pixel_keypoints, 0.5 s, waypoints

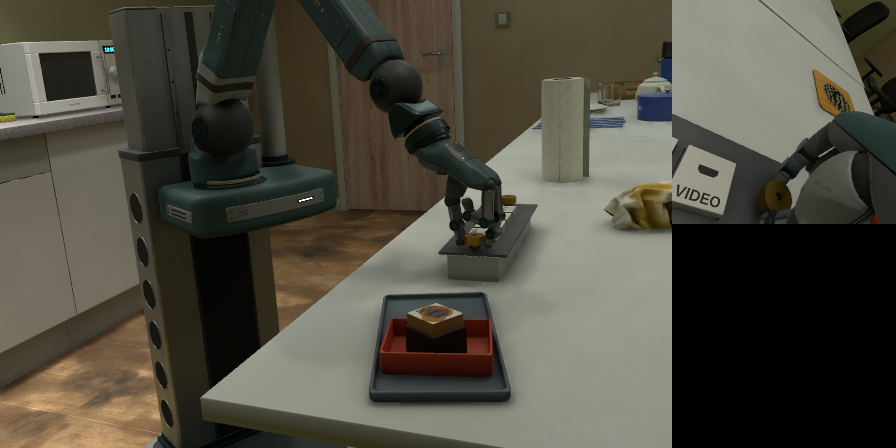R 191 18 939, 7 97 25, 71 12 -69, 11, tips 12 30 125, 18 66 125, 6 45 69. Base. Camera 318, -8 -97 -24

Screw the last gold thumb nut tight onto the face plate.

R634389500624514503647520497t502495500i498505500m500500499 B500500500
